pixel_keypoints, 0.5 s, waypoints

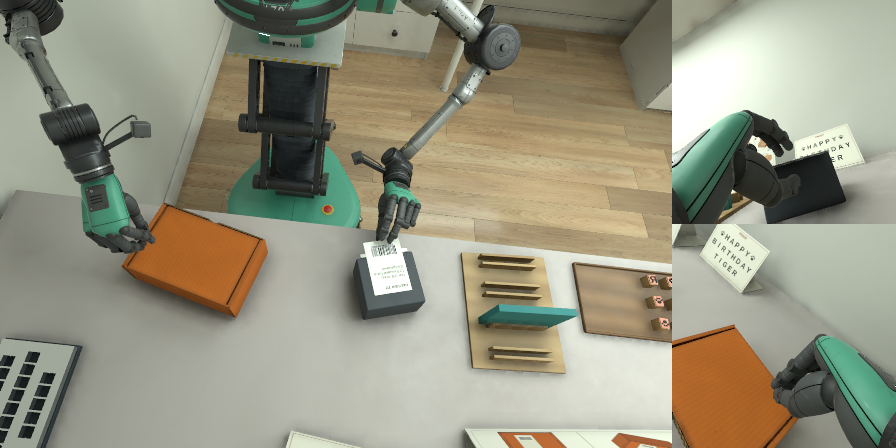R -345 26 736, 17 49 85, 17 84 -52, 0, tips 14 40 124, 22 48 125, 4 49 125, -13 51 122, -28 53 109. L 100 25 851, -29 95 -13, -21 7 98, 31, tips 15 -24 124, 24 -70 125, 6 -70 125, -10 -40 66, -22 -39 60. Base. Camera 1689, 6 -45 -89

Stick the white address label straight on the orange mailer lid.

R268467500311511502310529498t500504499i500501500m500500500r500500500l500500500 L560444496540525498549524490t500500500i500500500m500500500r500500500l500500500 B500500500
